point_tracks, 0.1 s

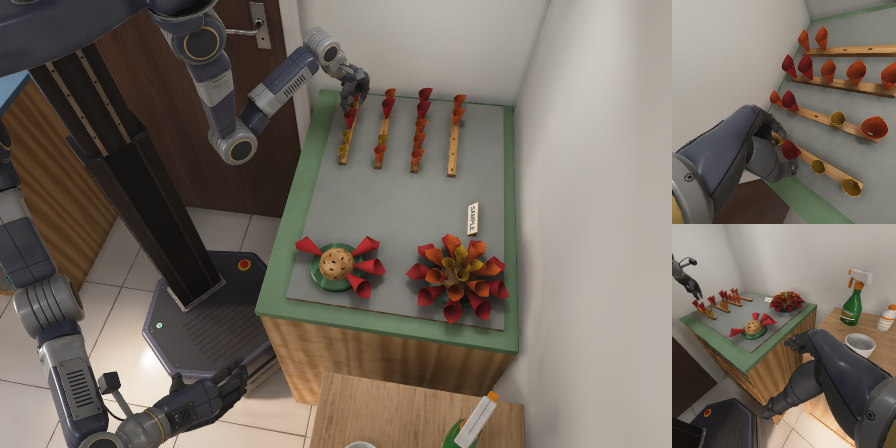R -234 269 909, -1 -17 99, 98 -21 -3, 96, tips 15 -12 123, 21 106 124, 4 106 125, -13 107 122, -28 104 102. L 48 -326 1351, -5 64 76, -72 51 -48, 26, tips 15 -19 124, 15 -75 125, 6 -43 74, -10 -40 66, -21 -40 59. Base. Camera 1066, -5 -56 -83
0: (188.8, 405.0, 0.791)
1: (176.6, 376.6, 0.911)
2: (238.1, 363.9, 0.908)
3: (0.015, -0.012, 0.123)
4: (0.021, 0.106, 0.124)
5: (0.004, 0.106, 0.125)
6: (-0.013, 0.107, 0.122)
7: (-0.028, 0.104, 0.102)
10: (356.3, 64.0, 1.260)
11: (346.6, 106.6, 1.340)
12: (358.3, 100.0, 1.362)
13: (0.015, -0.019, 0.124)
14: (0.015, -0.075, 0.125)
15: (0.006, -0.043, 0.074)
16: (-0.010, -0.040, 0.066)
17: (-0.021, -0.040, 0.059)
base: (0.000, 0.000, 0.000)

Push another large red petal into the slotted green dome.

0: (188.8, 405.0, 0.791)
1: (176.6, 376.6, 0.911)
2: (238.1, 363.8, 0.908)
10: (362.7, 60.2, 1.289)
11: (351.4, 98.5, 1.380)
12: (363.7, 92.1, 1.398)
